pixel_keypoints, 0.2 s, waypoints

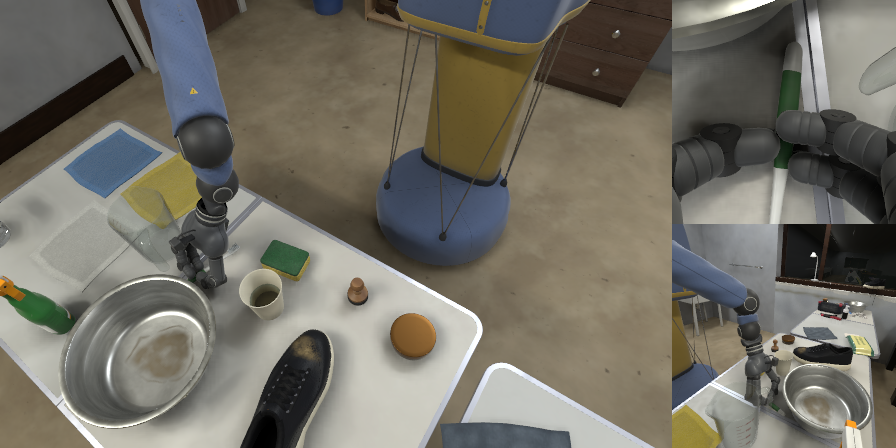R -312 115 911, -35 73 59, -72 -61 33, 1, tips 0 -14 159, 15 4 158, -15 14 160. Camera 799, -7 -57 -82

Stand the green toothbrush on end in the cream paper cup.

R370518501364577502360571500t500505497i500500500m500494498
